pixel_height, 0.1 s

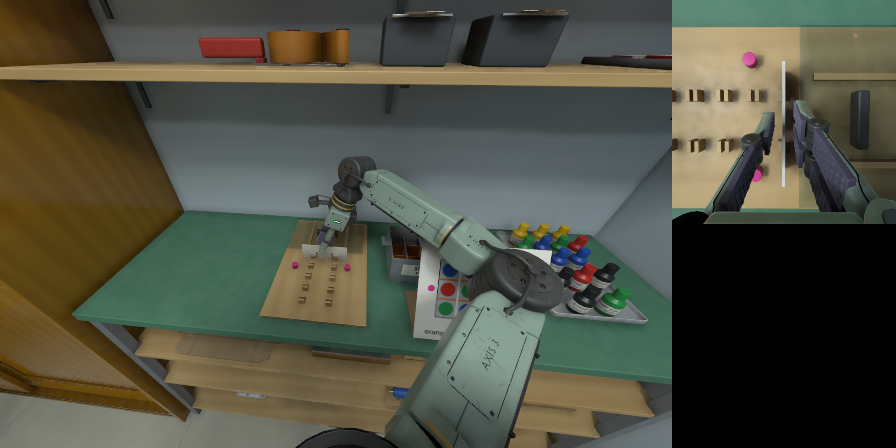R -34 459 520, -34 94 4, 11 0 99, 20. Base. Camera 527, 0 60 80, 100 0 0

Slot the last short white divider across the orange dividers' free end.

R323243068500500500480
